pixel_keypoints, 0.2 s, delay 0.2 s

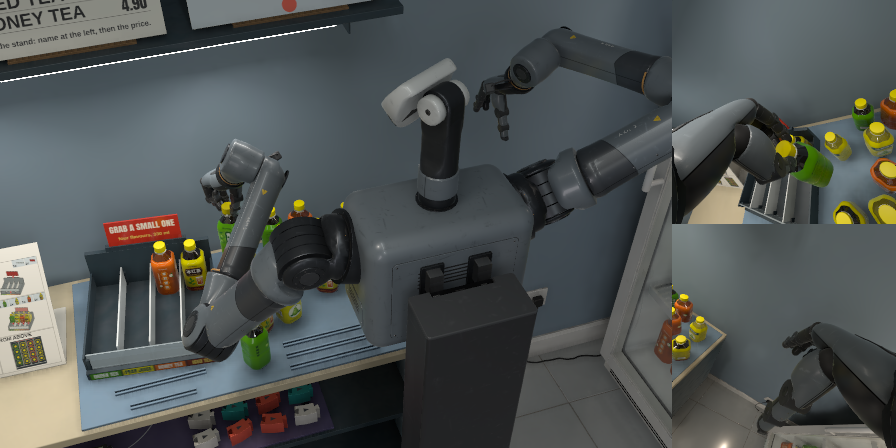R 343 -228 1728, 3 75 66, -28 -63 72, 96, tips 17 -13 122, 29 106 123, 6 107 125, -18 107 121. L -242 -39 1777, 4 75 66, 68 47 -57, 19, tips 17 -30 123, 25 -66 124, 6 -66 124, -13 -42 57. Camera 1476, -3 -75 -66

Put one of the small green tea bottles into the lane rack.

R661272500t500500500 L329406505343472508335467502t502477492i499513496m500513494r500501501
